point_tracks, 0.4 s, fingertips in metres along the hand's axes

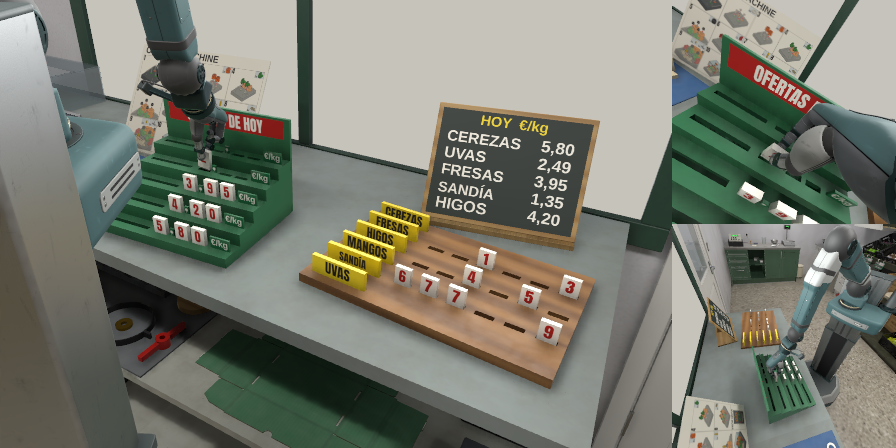R -276 -151 1110, -24 79 57, 45 -43 78, 0, tips 16 36 124, 16 57 126, 6 45 67. Base. Camera 567, 2 -87 -49
0: (210.2, 99.1, 1.042)
1: (201.3, 153.0, 1.102)
2: (207.4, 150.0, 1.118)
3 thumb: (0.016, 0.036, 0.124)
4 index: (0.016, 0.057, 0.126)
5 middle: (0.006, 0.045, 0.067)
base: (0.000, 0.000, 0.000)

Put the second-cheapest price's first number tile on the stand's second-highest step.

0: (208.6, 106.1, 1.044)
1: (201.2, 158.1, 1.111)
2: (207.2, 154.5, 1.126)
3 thumb: (0.016, 0.043, 0.123)
4 index: (0.017, 0.050, 0.124)
5 middle: (0.006, 0.044, 0.067)
